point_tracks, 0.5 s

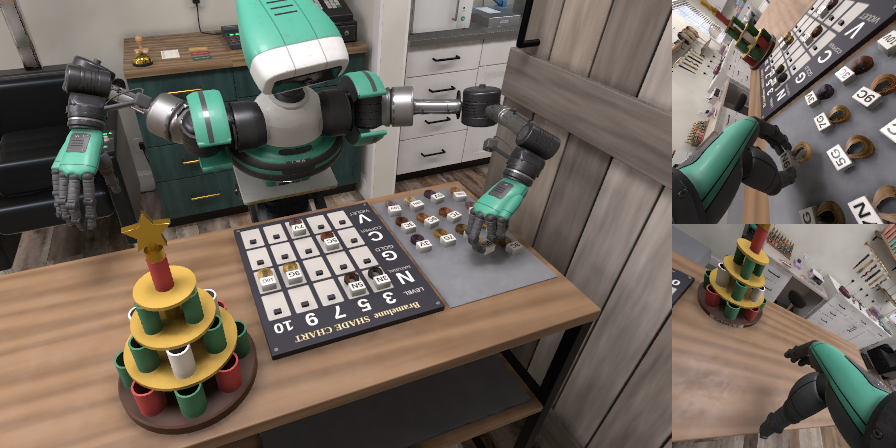R -435 -36 855, 0 81 59, -4 59 -81, 96, tips 15 -12 123, 21 106 124, 4 106 125, -13 107 122, -28 104 102. L 311 38 949, 9 88 46, 86 -30 42, 24, tips 15 -28 124, 24 -67 125, 7 -67 125, -9 -40 60, -21 -39 54. Base. Camera 1503, 0 -80 -60
0: (80.6, 145.0, 0.784)
1: (114.8, 187.3, 0.902)
2: (86.6, 221.7, 0.808)
3: (0.015, -0.012, 0.123)
4: (0.021, 0.106, 0.124)
5: (0.004, 0.106, 0.125)
6: (-0.013, 0.107, 0.122)
7: (-0.028, 0.104, 0.102)
10: (489.5, 188.1, 0.893)
11: (493.1, 237.9, 0.958)
12: (477.8, 244.7, 0.939)
13: (0.015, -0.028, 0.124)
14: (0.024, -0.067, 0.125)
15: (0.007, -0.067, 0.125)
16: (-0.009, -0.040, 0.060)
17: (-0.021, -0.039, 0.054)
base: (0.000, 0.000, 0.000)

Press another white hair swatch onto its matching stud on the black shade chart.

0: (80.3, 145.5, 0.784)
1: (114.6, 187.6, 0.902)
2: (86.4, 222.1, 0.808)
10: (438.4, 191.9, 0.849)
11: (442.8, 245.3, 0.910)
12: (430.9, 249.7, 0.900)
13: (0.016, -0.035, 0.122)
14: (0.023, -0.063, 0.124)
15: (0.007, -0.064, 0.124)
16: (-0.010, -0.040, 0.057)
17: (-0.021, -0.041, 0.051)
